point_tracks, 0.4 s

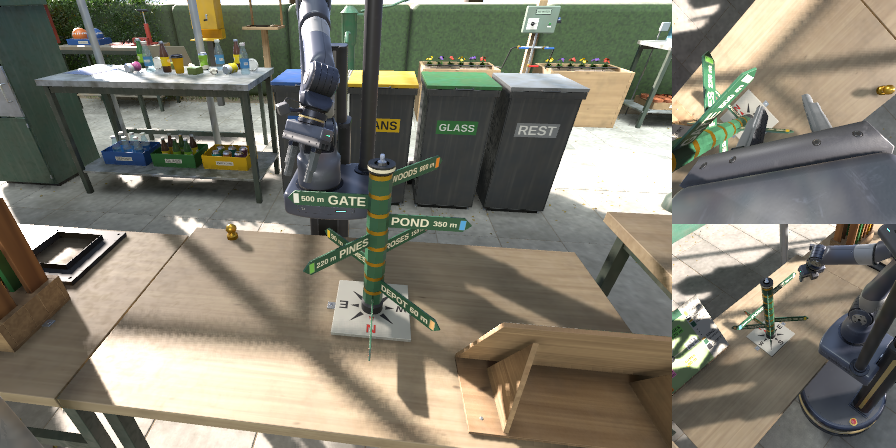R -92 -121 883, -26 94 21, -82 -33 46, 52. Base. Camera 729, 0 -84 -54
0: (309.3, 124.0, 0.859)
1: (308.7, 177.3, 0.867)
2: (285.9, 169.4, 0.900)
base: (0.000, 0.000, 0.000)

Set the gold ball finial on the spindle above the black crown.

0: (274.4, 144.3, 0.903)
1: (272.2, 193.9, 0.935)
2: (260.2, 181.5, 0.981)
